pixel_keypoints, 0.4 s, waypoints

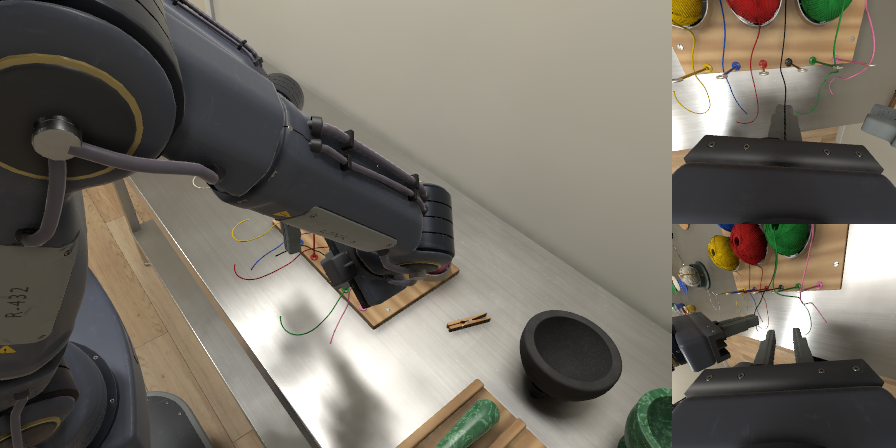R 0 65 628, -33 28 90, 48 87 -9, 24. L -68 31 717, 5 83 56, 49 47 -73, 1. Camera 609, 3 -73 -68

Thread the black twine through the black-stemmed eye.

R528524558489517551502557558 L474372583502480523493479530
